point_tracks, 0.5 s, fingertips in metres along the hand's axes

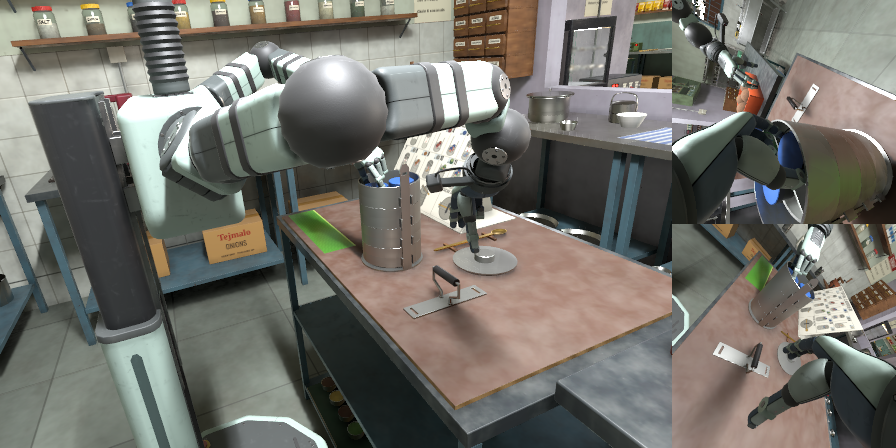R 211 16 692, 10 92 38, 0 -38 92, 81, tips 13 -10 103, 20 89 104, 5 90 105, -8 34 55. L 87 -86 964, 33 82 47, -46 -30 84, 33, tips 13 -8 105, 13 -71 105, 5 -37 57, -8 -34 51. Base. Camera 1268, -9 -92 -37
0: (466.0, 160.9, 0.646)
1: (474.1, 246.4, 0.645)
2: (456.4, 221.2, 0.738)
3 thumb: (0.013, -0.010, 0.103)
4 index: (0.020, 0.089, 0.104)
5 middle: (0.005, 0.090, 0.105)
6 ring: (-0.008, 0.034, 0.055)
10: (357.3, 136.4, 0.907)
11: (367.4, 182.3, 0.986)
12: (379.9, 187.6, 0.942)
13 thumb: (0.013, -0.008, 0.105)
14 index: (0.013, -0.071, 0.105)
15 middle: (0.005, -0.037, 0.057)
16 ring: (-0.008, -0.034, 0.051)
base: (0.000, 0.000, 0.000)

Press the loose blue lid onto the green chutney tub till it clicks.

3 thumb: (0.013, -0.011, 0.103)
10: (356.6, 123.8, 0.897)
11: (368.6, 171.8, 0.970)
12: (377.6, 175.2, 0.938)
13 thumb: (0.014, -0.027, 0.103)
14 index: (0.014, -0.053, 0.103)
15 middle: (0.005, -0.037, 0.054)
16 ring: (-0.008, -0.035, 0.048)
